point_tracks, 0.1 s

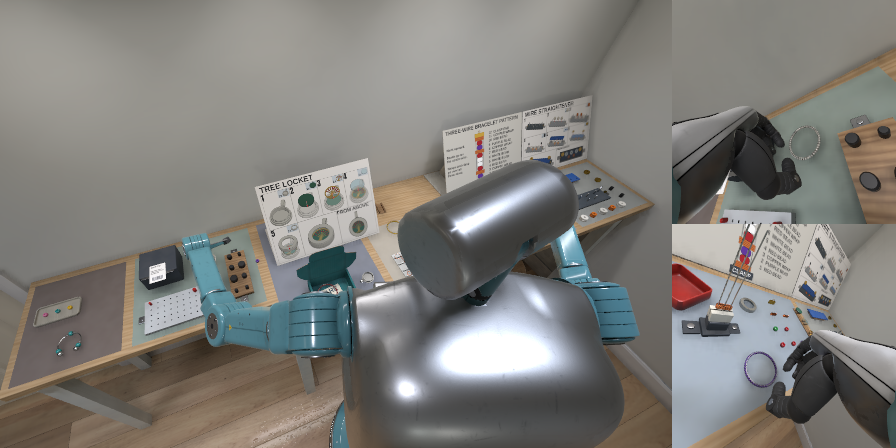R 727 40 1179, 0 66 75, 54 -63 56, 11, tips 18 28 107, 18 65 108, 7 44 74. L -466 130 1095, -1 66 75, 74 51 -44, 11, tips 17 -29 106, 18 -66 107, 6 -44 74. Base. Camera 966, 0 -66 -75
0: (544.0, 211.6, 1.089)
1: (527.2, 236.3, 1.170)
2: (528.8, 230.9, 1.188)
3: (0.018, 0.028, 0.107)
4: (0.018, 0.065, 0.108)
5: (0.007, 0.044, 0.074)
10: (190.1, 238.9, 1.005)
11: (204.3, 262.7, 1.089)
12: (199.4, 257.7, 1.102)
13: (0.017, -0.029, 0.106)
14: (0.018, -0.066, 0.107)
15: (0.006, -0.044, 0.074)
base: (0.000, 0.000, 0.000)

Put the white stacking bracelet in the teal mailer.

0: (542.4, 212.4, 1.094)
1: (525.8, 237.0, 1.175)
2: (527.4, 231.6, 1.193)
10: (191.2, 239.4, 1.011)
11: (205.4, 263.2, 1.094)
12: (200.5, 258.1, 1.108)
15: (0.006, -0.044, 0.075)
